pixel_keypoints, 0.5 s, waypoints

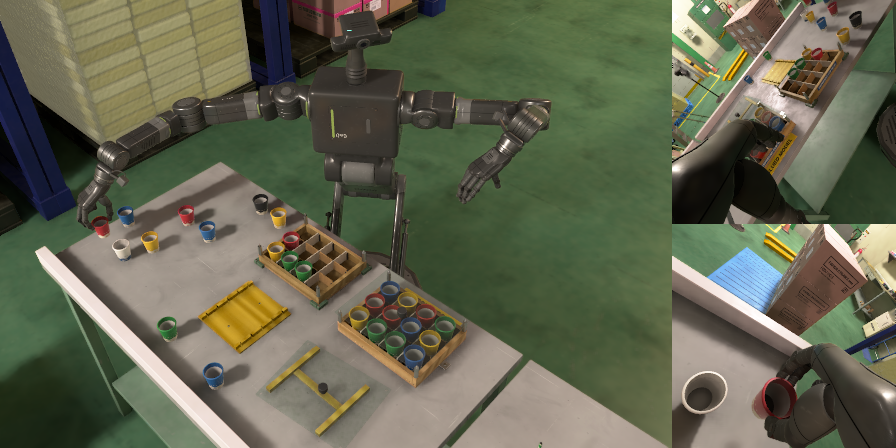R -735 -8 2016, 3 74 67, -80 42 -43, 42, tips 15 18 124, 24 76 125, 6 75 125, -10 41 62, -22 40 56. L 400 -95 1810, 4 75 66, 94 -25 22, 96, tips 15 12 123, 21 -106 124, 4 -106 125, -13 -107 122, -28 -104 102. Base. Camera 2265, -4 -75 -66

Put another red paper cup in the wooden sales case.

R291440479307480480294492481t501504499i500497500m500498499r500501498l501501499 L646395500659440500622455500
